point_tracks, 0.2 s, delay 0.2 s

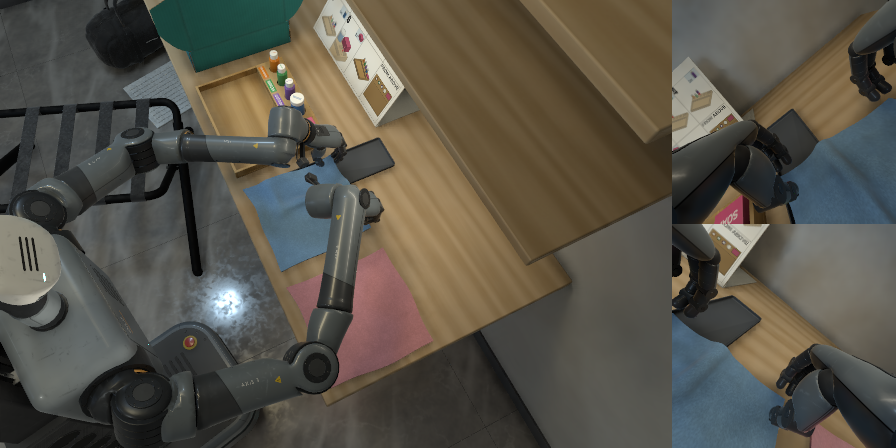R 61 -18 1299, -2 43 90, 90 -38 20, 25, tips 17 26 124, 25 67 124, 6 67 124, -13 40 67. L -20 -170 1359, -3 43 90, -90 38 -21, 24, tips 17 -27 124, 25 -67 125, 6 -67 125, -13 -40 66. Base. Camera 1207, 2 -43 -90
0: (362.4, 192.8, 1.191)
1: (351.4, 219.3, 1.295)
2: (367.2, 212.7, 1.304)
3: (0.017, 0.026, 0.124)
4: (0.025, 0.067, 0.124)
5: (0.006, 0.067, 0.124)
6: (-0.013, 0.040, 0.067)
10: (328.1, 131.6, 1.251)
11: (319.9, 161.6, 1.355)
12: (334.9, 155.7, 1.364)
13: (0.017, -0.027, 0.124)
14: (0.025, -0.067, 0.125)
15: (0.006, -0.067, 0.125)
16: (-0.013, -0.040, 0.066)
base: (0.000, 0.000, 0.000)

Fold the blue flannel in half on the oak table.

0: (360.9, 198.4, 1.221)
1: (350.1, 223.9, 1.324)
2: (365.8, 217.4, 1.333)
3: (0.017, 0.025, 0.124)
10: (327.3, 138.0, 1.275)
11: (319.4, 166.9, 1.378)
12: (334.1, 161.1, 1.388)
13: (0.016, -0.027, 0.124)
